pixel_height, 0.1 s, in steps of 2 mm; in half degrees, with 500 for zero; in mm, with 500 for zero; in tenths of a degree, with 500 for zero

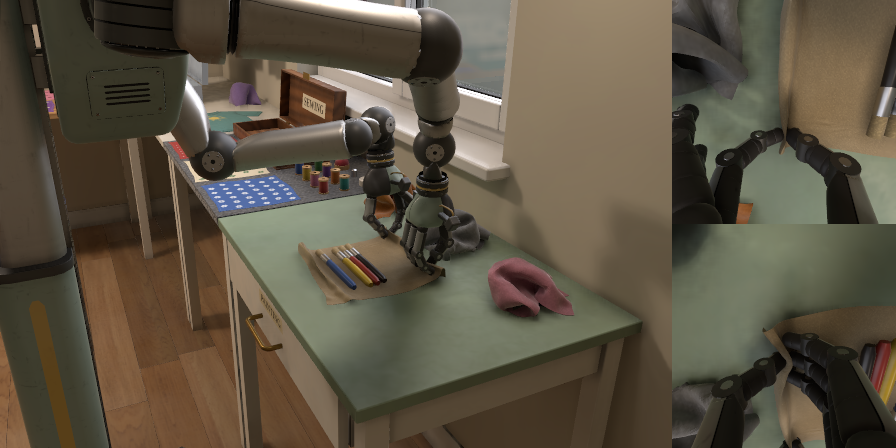R 176 540 1079, 0 100 1, -92 1 -39, 0, tips 0 -6 143, 23 7 145, 0 11 146, -23 7 145. L 109 542 1240, 11 99 -12, -91 5 -42, 0, tips 0 11 144, 23 -90 138, 0 -7 145, -23 -90 138. Base. Camera 1327, 0 39 92, 100 1 0

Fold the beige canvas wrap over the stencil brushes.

R432260393500500500500t500503499i500500500m500497499r500500500 L391229392500500500500t500498499i500500500m500502499r500500500 B500500500
